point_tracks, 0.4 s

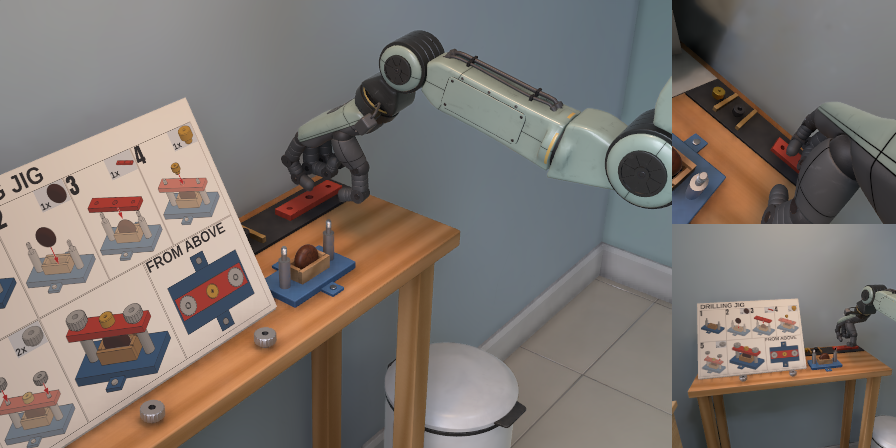R -13 -42 1528, 0 87 50, -83 -28 48, 27, tips 22 24 129, 22 88 130, 8 53 90, -14 48 79. Base. Camera 801, 0 -86 -51
0: (326.1, 120.3, 1.468)
1: (339.5, 198.9, 1.516)
2: (313.2, 190.6, 1.539)
3: (0.022, 0.024, 0.129)
4: (0.022, 0.088, 0.130)
5: (0.008, 0.053, 0.090)
6: (-0.014, 0.048, 0.079)
base: (0.000, 0.000, 0.000)

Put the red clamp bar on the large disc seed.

0: (330.2, 112.4, 1.530)
1: (342.1, 188.6, 1.578)
2: (318.7, 179.4, 1.603)
6: (-0.014, 0.049, 0.079)
